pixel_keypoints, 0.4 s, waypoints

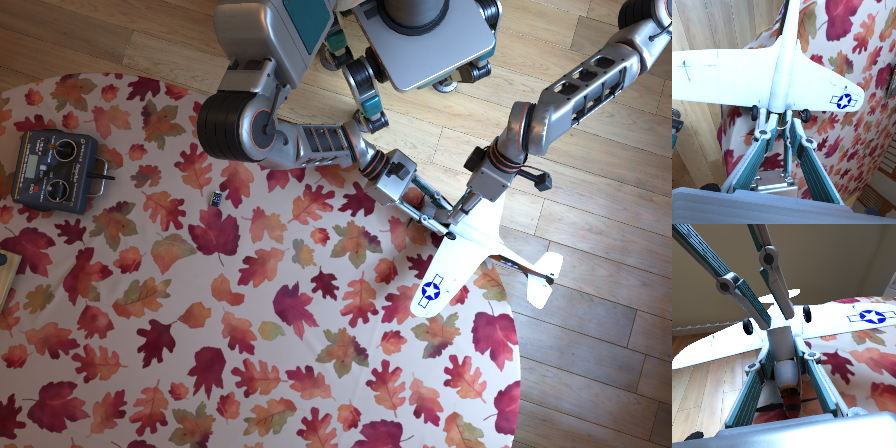R 227 -10 1185, 78 57 26, -49 81 -32, 35. L 247 -23 1125, -26 50 82, -47 68 -57, 20. Camera 1990, 0 -10 -99

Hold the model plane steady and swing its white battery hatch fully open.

R563442501606486496603497505 L654443515622501514629481514
